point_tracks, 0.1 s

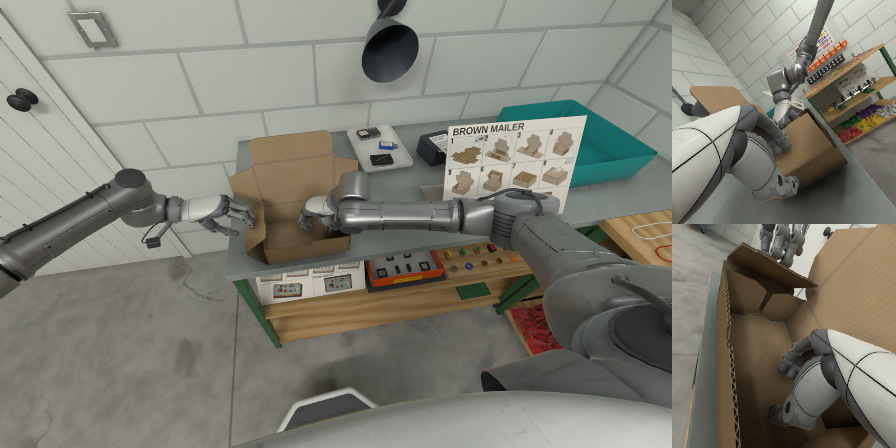R -58 19 814, 1 62 78, -88 -36 30, 45, tips 13 18 134, 25 80 134, 7 78 135, -11 45 65. L -255 11 720, 50 44 74, -83 49 27, 39, tips 14 -23 134, 25 -78 135, 7 -79 135, -11 -44 71. Base. Head -13 51. Camera 1442, 0 -63 -78
0: (313.4, 202.4, 0.720)
1: (325.4, 233.1, 0.804)
2: (307.1, 225.3, 0.823)
3: (0.013, 0.018, 0.134)
4: (0.025, 0.080, 0.134)
5: (0.007, 0.078, 0.135)
6: (-0.011, 0.045, 0.065)
10: (202.5, 205.2, 0.631)
11: (233.1, 232.3, 0.728)
12: (249.1, 221.6, 0.713)
13: (0.014, -0.023, 0.134)
14: (0.025, -0.078, 0.135)
15: (0.007, -0.079, 0.135)
16: (-0.011, -0.044, 0.071)
base: (0.000, 0.000, 0.000)
head: (-0.228, 0.890)

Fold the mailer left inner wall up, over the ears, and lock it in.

0: (314.9, 206.7, 0.732)
1: (324.3, 235.6, 0.818)
2: (310.5, 229.7, 0.833)
3: (0.013, 0.024, 0.134)
4: (0.025, 0.079, 0.135)
5: (0.007, 0.079, 0.135)
10: (215.1, 206.3, 0.643)
11: (243.2, 232.8, 0.741)
12: (259.4, 222.4, 0.725)
14: (0.026, -0.079, 0.135)
